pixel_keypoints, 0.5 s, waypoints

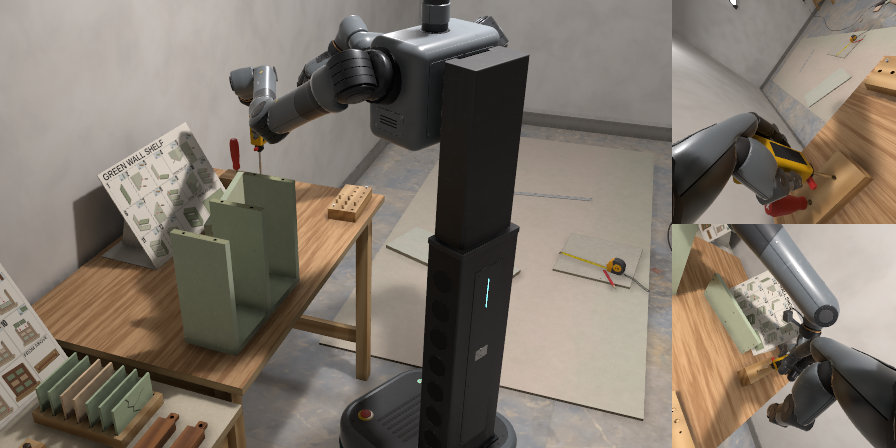R -53 -383 2186, -1 73 68, -99 7 -8, 44, tips 16 16 123, 26 77 124, 6 77 124, -15 78 121. L -240 -289 2305, -19 82 54, -46 41 -79, 34, tips 22 -22 123, 26 -73 125, 6 -72 125, -14 -64 120. Base. Camera 1092, -1 -88 -48

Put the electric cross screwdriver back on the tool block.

R481254500494306500470308500t500500500i500500500m500500501r500501500 L428317503419372506427366501t505445469i497537485m500519493r501508497 B500500500
